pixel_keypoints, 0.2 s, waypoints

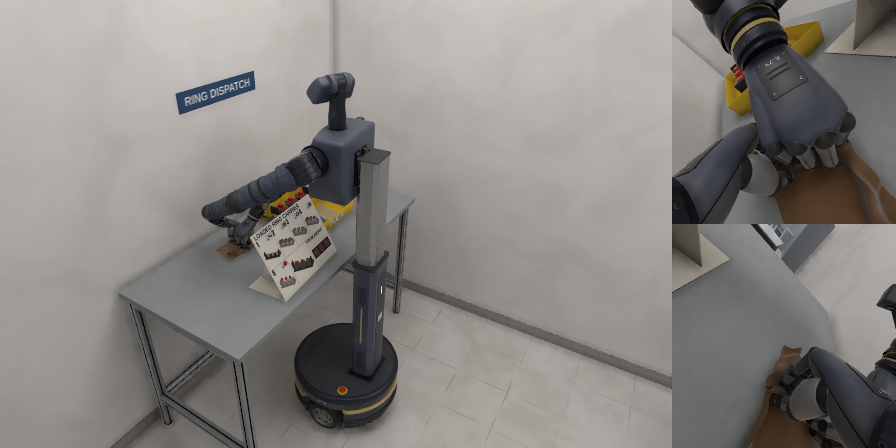R -426 107 2224, -11 80 59, -67 38 -64, 0, tips 14 36 125, 20 51 125, 4 51 125, -13 48 122, -28 49 109. L -478 81 2267, 3 87 49, -67 38 -64, 0, tips 15 -37 125, 21 -51 126, 5 -51 125, -13 -47 122, -28 -49 109. Base. Camera 1246, 0 -86 -51

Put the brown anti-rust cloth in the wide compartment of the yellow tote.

R409503502411532502408534502t505537481i499481491m501489495r500500500l500501500 L397492501398526501402523501t505463481i498519491m500510495r500500500l500499500 B500500500
